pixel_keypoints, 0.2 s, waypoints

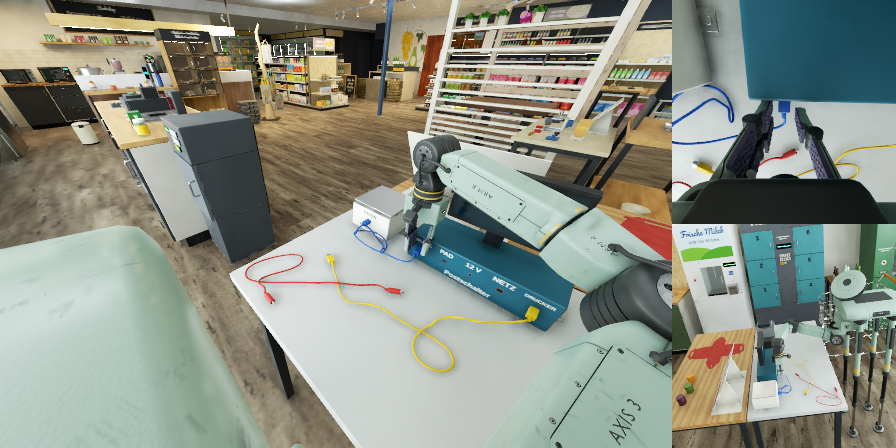R 217 57 616, 5 82 57, 71 37 -59, 28. Base. Camera 475, 0 -82 -58

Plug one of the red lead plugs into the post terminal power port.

R592456465574512469592524468
